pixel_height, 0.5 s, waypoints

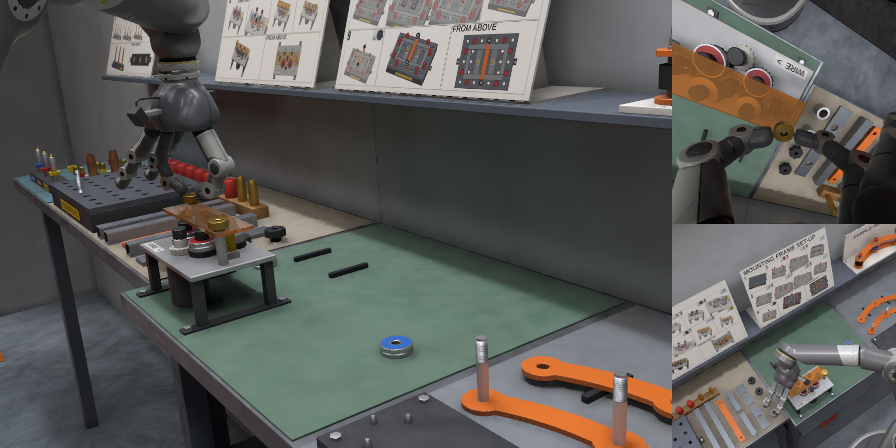R -245 247 1113, -5 100 4, -82 -6 57, 24, tips 0 -25 158, 30 125 157, 0 22 160, -30 125 157. Base. Camera 388, -2 27 96, 100 9 0

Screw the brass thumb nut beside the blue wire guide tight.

R190194140500393500500t500500500i500499500m500499500r500499500
